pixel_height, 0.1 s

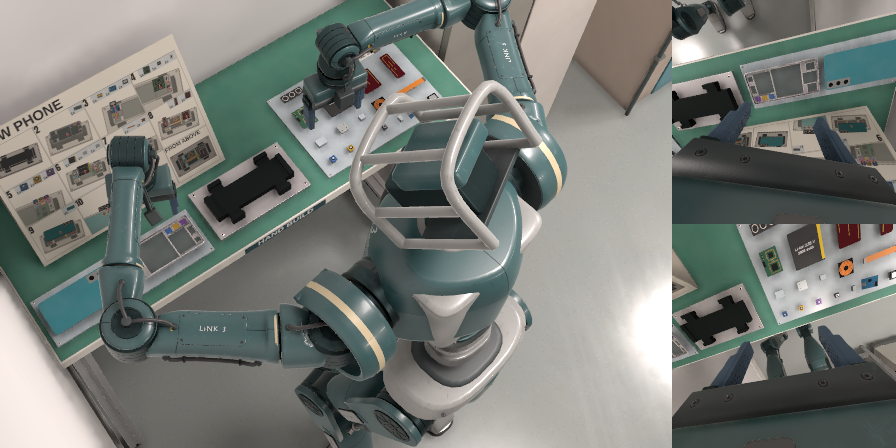R 51 1546 1001, 0 100 0, 88 0 48, 91. L -291 1577 796, 0 100 0, -98 0 -20, 88. Base. Camera 1725, 3 90 44, 100 -4 0

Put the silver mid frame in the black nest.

R342108167500519500460 L149215136500518500500
